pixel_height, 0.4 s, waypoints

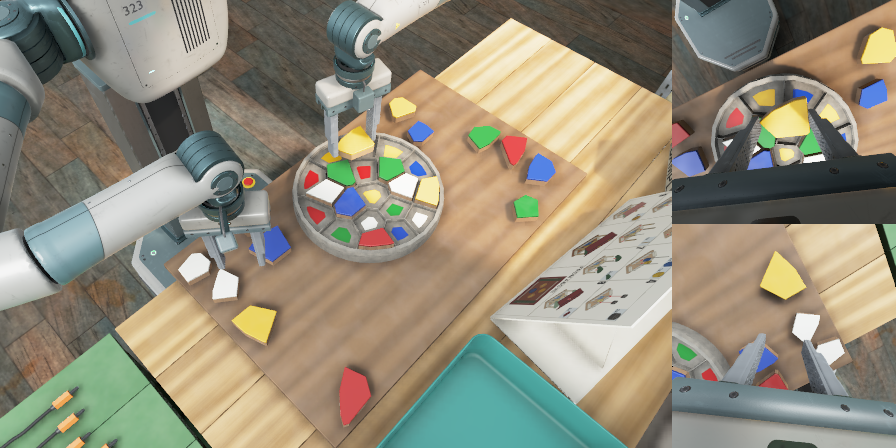R -165 789 429, 0 100 0, -100 0 -9, 58. L 32 778 689, 1 100 0, 87 -1 49, 75. Base. Camera 879, 0 84 54, 100 0 0

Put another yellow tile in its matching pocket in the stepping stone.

R220276072499509500500 L328140092501520501490 B500500500
